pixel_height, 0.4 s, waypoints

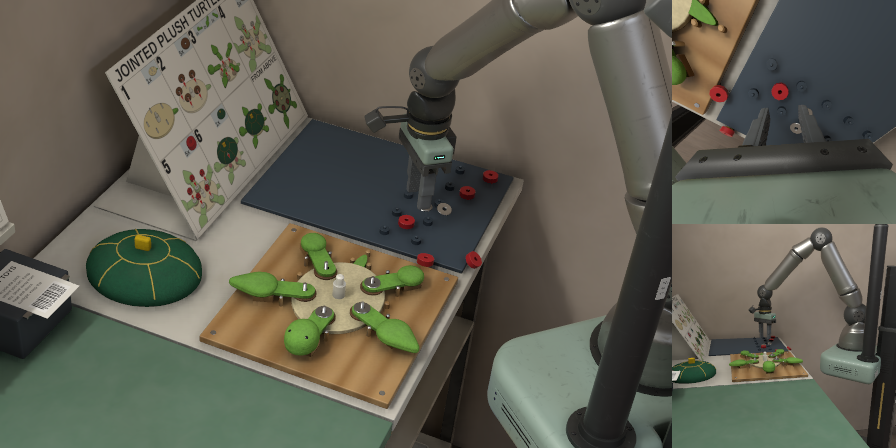R 201 1048 1462, 0 100 0, -29 0 96, 38. Base. Camera 1104, 4 61 79, 100 -6 0

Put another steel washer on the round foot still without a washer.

R427184042501525500500 B500500500
